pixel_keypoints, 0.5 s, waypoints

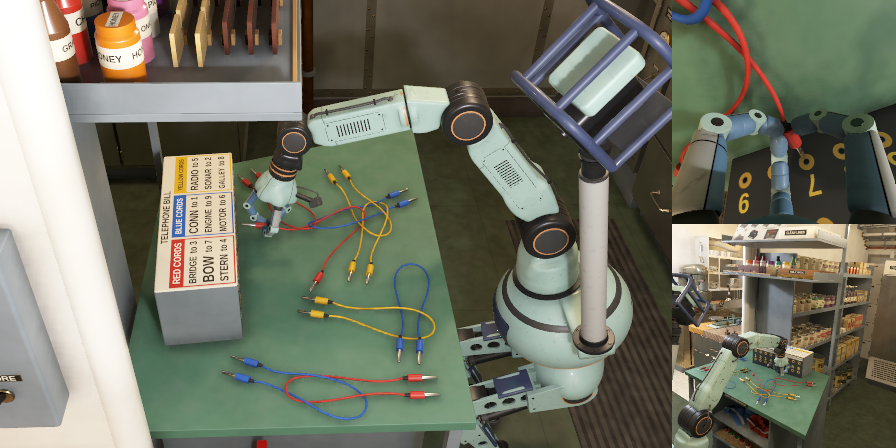R -160 8 1662, -30 77 56, -67 25 -70, 7, tips 0 -8 130, 12 10 132, -10 0 130. Base. Camera 1112, 2 -76 -65

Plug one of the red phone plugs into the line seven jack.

R436439498426502497420505500t500509495i482487486m514498489 B500500500
